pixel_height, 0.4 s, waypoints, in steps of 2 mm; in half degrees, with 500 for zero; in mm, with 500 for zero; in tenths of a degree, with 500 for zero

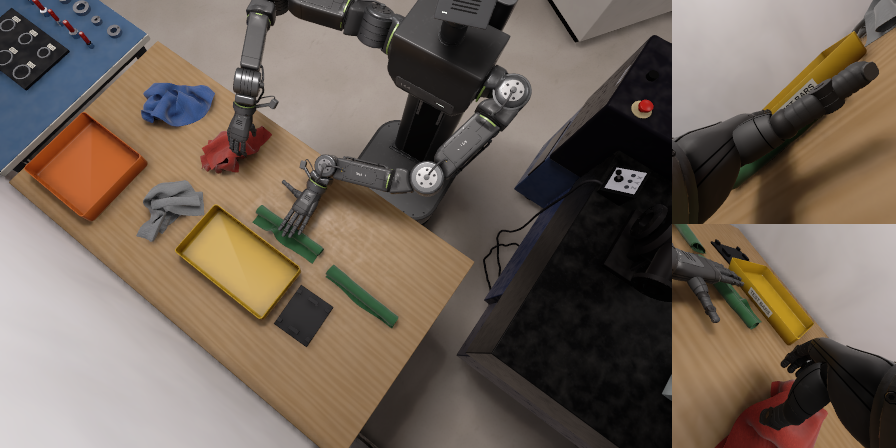R -271 1162 602, 0 100 0, -40 0 -92, 59, tips 13 4 104, 18 74 105, 4 75 106, -10 75 102, -23 76 91. L -126 1270 396, -22 91 -34, 51 40 76, 81, tips 103 -3 28, 23 -122 80, 4 -129 85, -15 -122 82, -34 -104 70. Base. Camera 2095, 0 96 28, 100 0 0

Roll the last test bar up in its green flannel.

R248143466500500500501t499500500i500501500r500500500l500501500 L300214405500500500500t500500500i500499499m499500501r500500500l500500500 B500500500
